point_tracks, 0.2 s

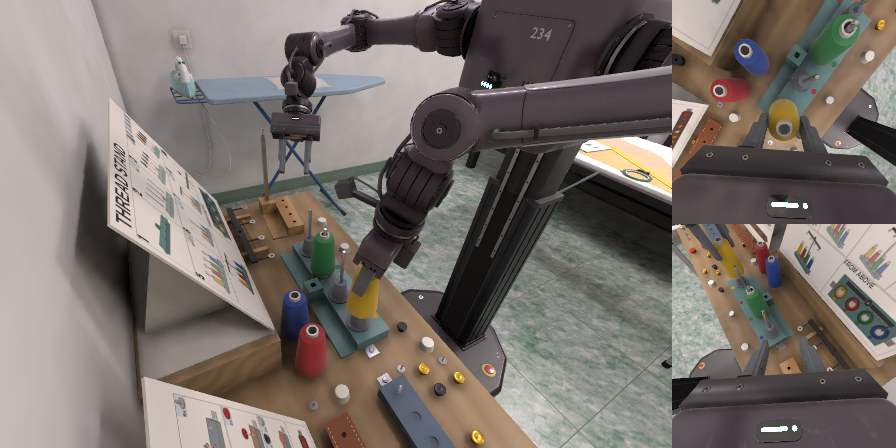R -95 -127 733, -4 100 -9, -100 -4 -6, 43. L 52 91 540, -25 71 66, 52 -48 71, 44. Base. Camera 539, 7 -80 -60
0: (295.9, 116.3, 0.744)
1: (307.2, 167.9, 0.735)
2: (279.3, 166.4, 0.731)
10: (392.2, 227.5, 0.461)
11: (374.2, 266.2, 0.563)
12: (357.1, 289.2, 0.518)
base: (0.000, 0.000, 0.000)

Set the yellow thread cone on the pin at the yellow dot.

0: (295.9, 116.4, 0.744)
1: (307.2, 167.9, 0.735)
2: (279.3, 166.4, 0.732)
10: (390.0, 237.6, 0.472)
11: (371.8, 274.6, 0.572)
12: (356.5, 295.8, 0.531)
